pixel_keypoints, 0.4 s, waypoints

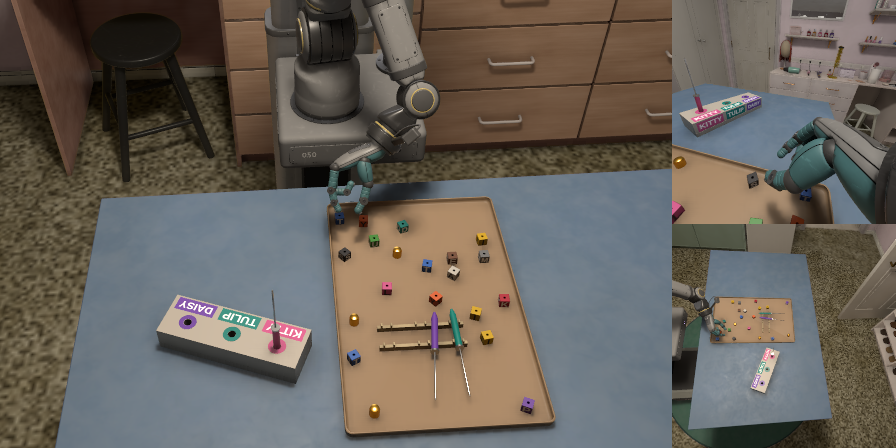R 20 -29 1330, -6 99 11, -100 -6 4, 12, tips 13 21 104, 13 55 105, 5 37 62. Base. Camera 1852, 0 -70 -71

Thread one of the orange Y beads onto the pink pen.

R538358560540459551519455553t500499500i500502500m500500501 B500500500
